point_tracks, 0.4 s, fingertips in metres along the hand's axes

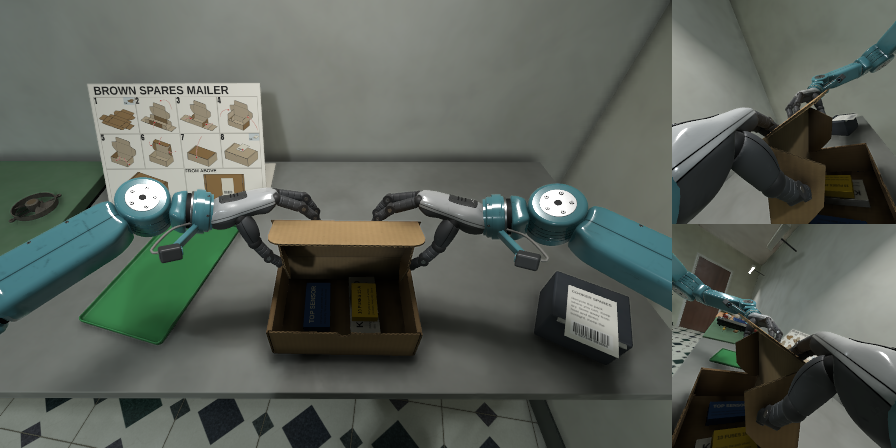R 97 29 529, -65 59 49, -67 -75 1, 76, tips 15 2 124, 21 92 125, 4 92 125. L -65 26 534, 64 61 46, -69 72 1, 76, tips 15 -1 124, 21 -93 126, 4 -92 125. Base. Head 0 45. Camera 1379, 0 -71 -70
0: (455.6, 194.7, 0.471)
1: (414.3, 263.0, 0.529)
2: (375.0, 219.1, 0.530)
3 thumb: (0.015, 0.002, 0.124)
4 index: (0.021, 0.092, 0.125)
5 middle: (0.004, 0.092, 0.125)
10: (238.4, 191.1, 0.478)
11: (275.1, 260.0, 0.534)
12: (315.6, 217.9, 0.533)
13 thumb: (0.015, -0.001, 0.124)
14 index: (0.021, -0.093, 0.126)
15 middle: (0.004, -0.092, 0.125)
base: (0.000, 0.000, 0.000)
head: (-0.002, 0.780)

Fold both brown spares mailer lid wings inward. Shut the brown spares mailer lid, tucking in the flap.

0: (447.5, 233.0, 0.446)
1: (417.9, 291.7, 0.528)
2: (372.2, 255.2, 0.526)
3 thumb: (0.016, 0.002, 0.124)
10: (245.1, 228.8, 0.452)
11: (270.2, 287.8, 0.534)
12: (316.6, 253.7, 0.529)
13 thumb: (0.015, -0.002, 0.125)
14 index: (0.021, -0.093, 0.125)
head: (0.000, 0.780)
